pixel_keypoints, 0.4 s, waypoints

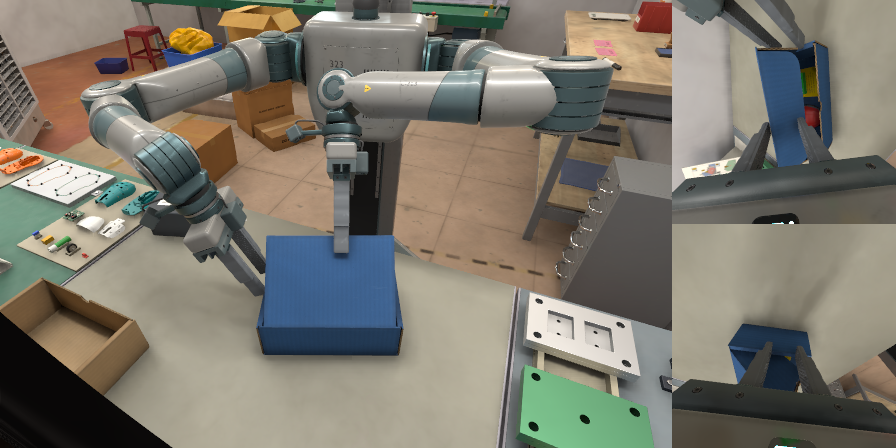R -138 98 686, 40 72 57, 3 -63 78, 43. L 10 35 653, 0 100 3, 2 -3 100, 51. Base. Camera 595, -1 -78 -63

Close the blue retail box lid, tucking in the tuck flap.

R390514509422604506428563512 L504444557505539541504542555 B500500500
